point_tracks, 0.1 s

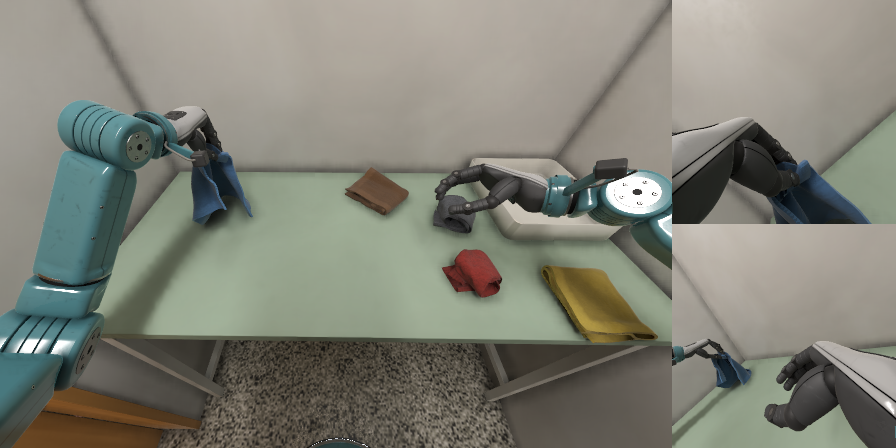R 202 -44 429, -91 37 16, -17 -70 69, 32, tips 15 23 124, 21 70 125, 4 70 125. L -261 -159 517, 1 26 96, -2 96 -26, 3, tips 15 -34 125, 22 -51 126, 6 -53 127. Base. Head -5 46. Camera 1263, 0 -69 -72
0: (518.1, 170.8, 0.410)
1: (455.9, 208.0, 0.411)
2: (441.4, 189.5, 0.447)
3: (0.015, 0.023, 0.124)
4: (0.021, 0.070, 0.125)
5: (0.004, 0.070, 0.125)
10: (177.0, 108.5, 0.401)
11: (212.3, 153.6, 0.514)
12: (213.9, 144.2, 0.519)
13: (0.015, -0.034, 0.125)
14: (0.022, -0.051, 0.126)
15: (0.006, -0.053, 0.127)
base: (0.000, 0.000, 0.000)
head: (-0.088, 0.803)

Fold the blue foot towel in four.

0: (518.1, 170.8, 0.410)
1: (455.9, 208.1, 0.411)
2: (441.4, 189.4, 0.447)
10: (177.2, 100.0, 0.369)
11: (216.2, 146.8, 0.485)
12: (217.7, 137.8, 0.489)
13: (0.019, -0.070, 0.108)
14: (0.019, -0.027, 0.114)
15: (0.005, -0.037, 0.119)
